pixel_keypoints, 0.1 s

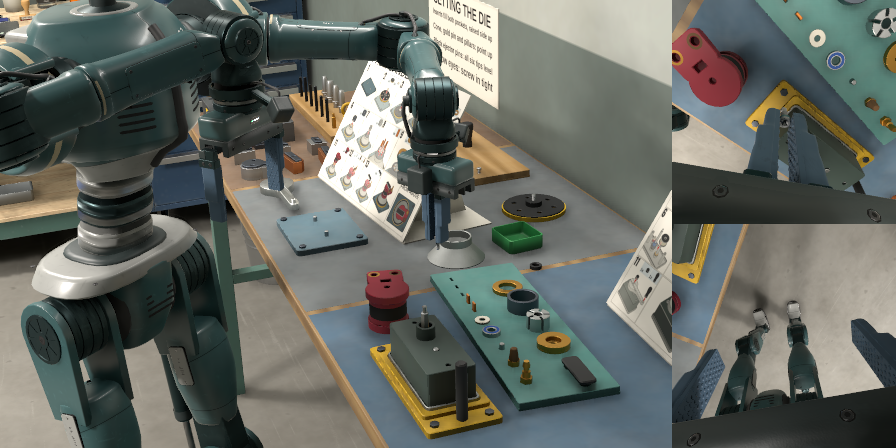R -114 -36 1404, 6 92 39, -56 35 -75, 110. L 152 13 1626, 6 92 39, 70 24 -67, 9. Base. Camera 832, -6 -92 -39

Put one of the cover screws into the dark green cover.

R403324500 L585438481594554484582549479 B500500500
